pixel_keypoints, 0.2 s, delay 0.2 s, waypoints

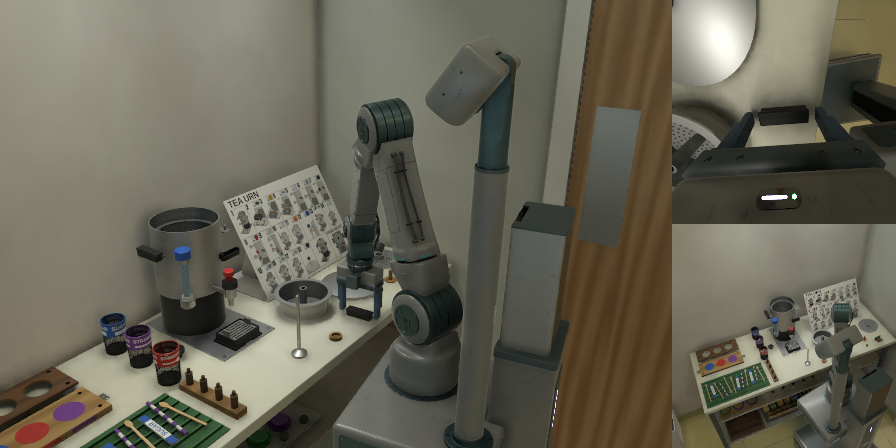R 61 218 1638, 1 93 37, 86 18 -47, 88. Base. Camera 842, -1 -93 -38

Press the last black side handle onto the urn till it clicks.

R523565501 B500500500
